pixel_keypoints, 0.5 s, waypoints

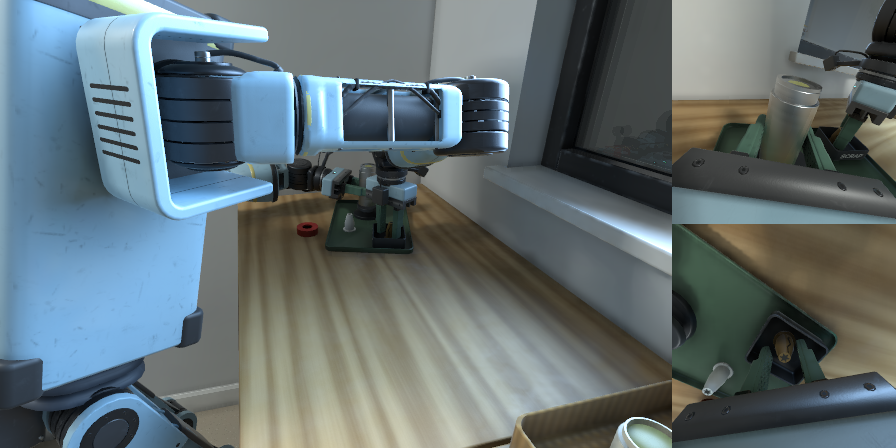R 123 15 907, 1 91 41, 66 30 -68, 35. L 94 -92 1028, 94 22 -25, -32 39 -86, 47. Base. Camera 421, -1 -91 -41

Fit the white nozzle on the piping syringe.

R532395508519465502543472514 L492434500532452504537442496 B500500500
